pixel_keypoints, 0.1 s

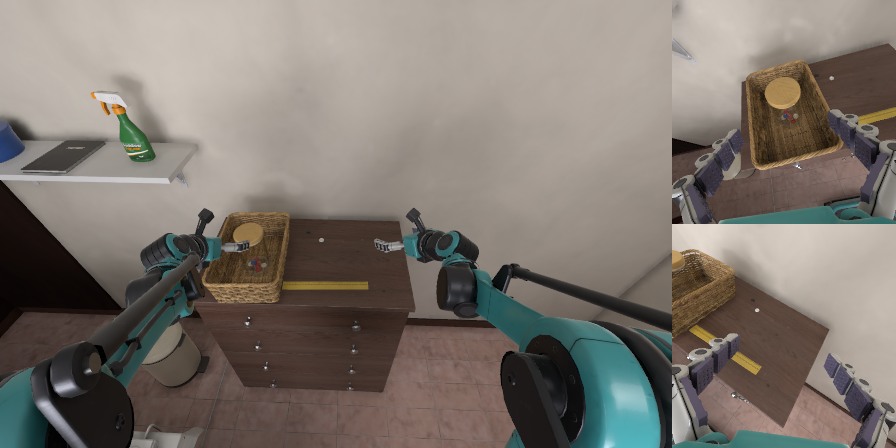R 176 38 843, -30 -7 95, 93 -26 28, 116. L -311 53 803, 5 -2 100, 100 5 -5, 116. Camera 872, 0 -74 -68

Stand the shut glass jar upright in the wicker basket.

done
